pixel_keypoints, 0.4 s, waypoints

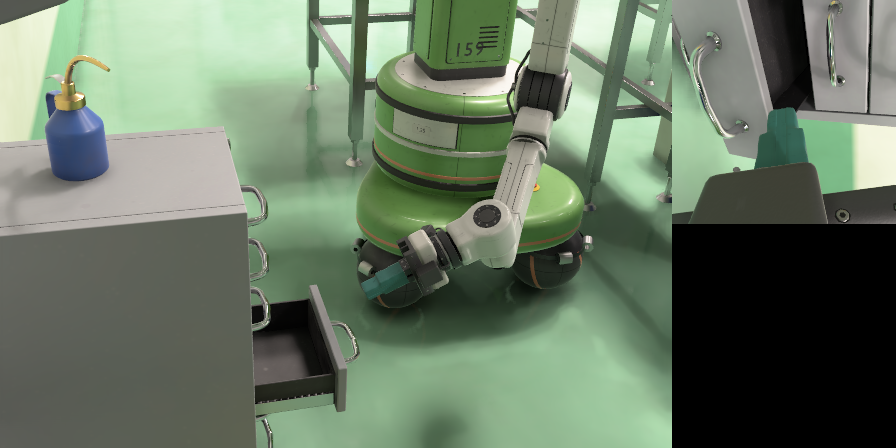R 58 108 1329, -89 46 3, -39 -73 -56, 0. Camera 1142, 2 -86 -51

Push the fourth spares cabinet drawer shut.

R594589522535644523529629521
